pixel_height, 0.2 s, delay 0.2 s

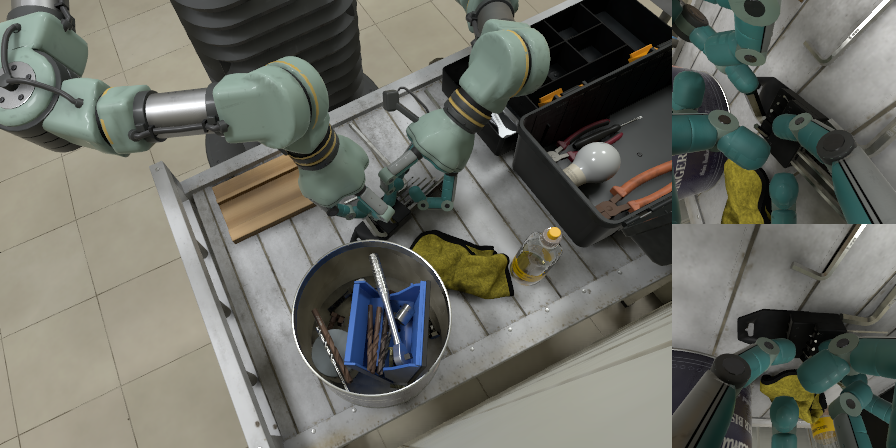R -34 594 306, 28 96 -6, 90 -24 36, 10, tips 0 1 146, 16 9 109, -16 10 108. L 11 606 328, -63 67 -39, -22 33 92, 10, tips 0 -1 146, 16 -10 108, -16 -10 108. Base. Camera 643, -11 90 43, 99 12 0

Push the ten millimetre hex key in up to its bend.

R356209041488486495501t500498502i500500500m500500500 L389200025503500499516t500525509i500499500m500500500 B500500500
